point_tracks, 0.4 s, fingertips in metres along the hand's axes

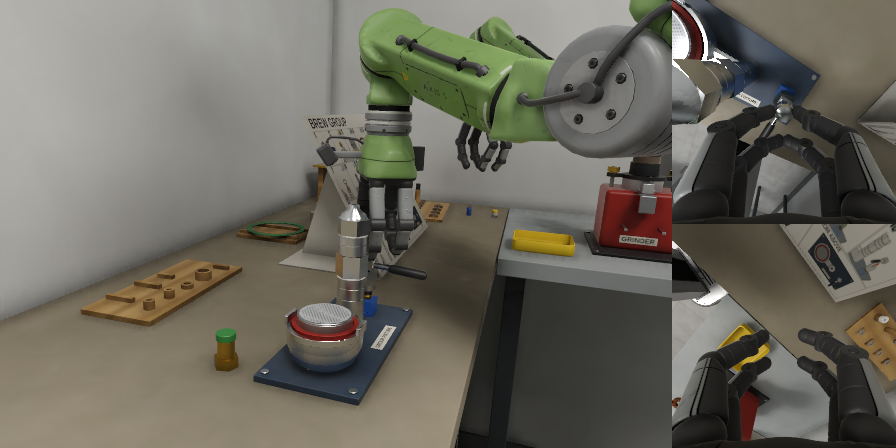R 314 -131 1137, -3 97 22, -47 -21 85, 31, tips 18 -23 146, 18 24 147, -18 24 147, -18 -24 147. L 61 30 702, -3 97 22, -15 -23 96, 15, tips 19 15 146, 18 -16 146, -18 -6 143, -18 6 142. Base. Camera 287, 3 -97 -22
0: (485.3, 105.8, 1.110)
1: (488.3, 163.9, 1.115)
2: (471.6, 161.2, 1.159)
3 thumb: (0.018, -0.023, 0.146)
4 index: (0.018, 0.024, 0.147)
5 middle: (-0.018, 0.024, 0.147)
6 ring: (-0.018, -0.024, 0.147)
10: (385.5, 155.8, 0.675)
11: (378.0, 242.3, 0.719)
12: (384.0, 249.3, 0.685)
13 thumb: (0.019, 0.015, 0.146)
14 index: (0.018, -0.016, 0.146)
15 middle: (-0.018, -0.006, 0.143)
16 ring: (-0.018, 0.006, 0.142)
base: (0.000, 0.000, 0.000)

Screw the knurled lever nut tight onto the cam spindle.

0: (485.3, 105.8, 1.110)
1: (488.4, 163.9, 1.115)
2: (471.6, 161.2, 1.159)
3 thumb: (0.018, -0.024, 0.146)
5 middle: (-0.018, 0.023, 0.147)
10: (385.6, 156.1, 0.676)
11: (377.7, 242.3, 0.720)
12: (384.5, 249.8, 0.684)
13 thumb: (0.019, 0.016, 0.146)
14 index: (0.018, -0.017, 0.147)
15 middle: (-0.018, -0.008, 0.143)
16 ring: (-0.018, 0.007, 0.143)
